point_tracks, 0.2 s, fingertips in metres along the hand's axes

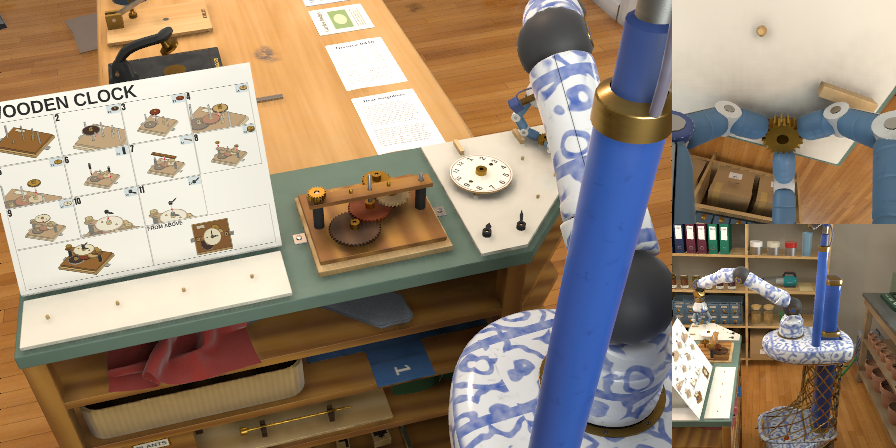R 394 -155 1476, 6 76 65, -5 -65 76, 24, tips 0 -21 131, 17 10 132, -17 10 132. Base. Camera 1788, -5 -76 -65
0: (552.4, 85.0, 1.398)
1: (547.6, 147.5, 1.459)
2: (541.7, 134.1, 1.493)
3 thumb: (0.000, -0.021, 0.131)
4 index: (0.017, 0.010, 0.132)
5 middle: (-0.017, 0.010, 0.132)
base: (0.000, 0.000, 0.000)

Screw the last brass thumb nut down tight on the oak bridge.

0: (552.8, 82.0, 1.394)
1: (547.0, 142.4, 1.461)
2: (543.0, 133.5, 1.483)
3 thumb: (0.000, -0.015, 0.128)
4 index: (0.007, 0.005, 0.126)
5 middle: (-0.007, 0.005, 0.126)
